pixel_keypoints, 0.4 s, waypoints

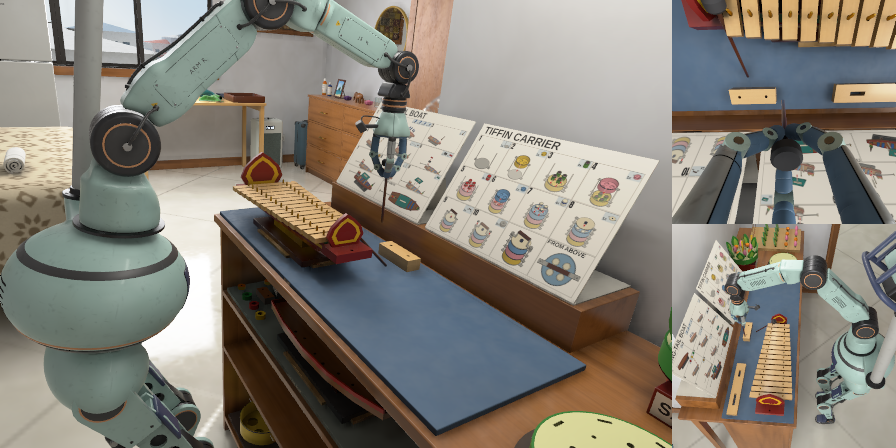R 128 -131 1192, -7 94 34, 2 -34 94, 2, tips 0 -8 146, 9 5 147, -9 5 147. Base. Camera 501, 7 -94 -34

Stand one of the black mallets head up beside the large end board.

R522322584518389585518388578t500505498i492497496m508496496 B500500500
